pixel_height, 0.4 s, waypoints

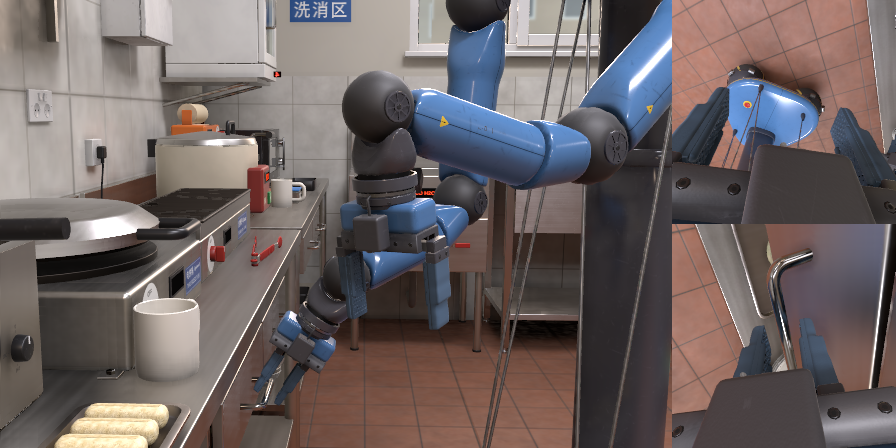R -104 441 1160, -54 84 2, -84 -55 3, 29. L 67 213 802, 10 99 6, -81 5 58, 94. Camera 493, 0 14 99, 100 0 0

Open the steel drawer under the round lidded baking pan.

R266394041500500500500 L395309279
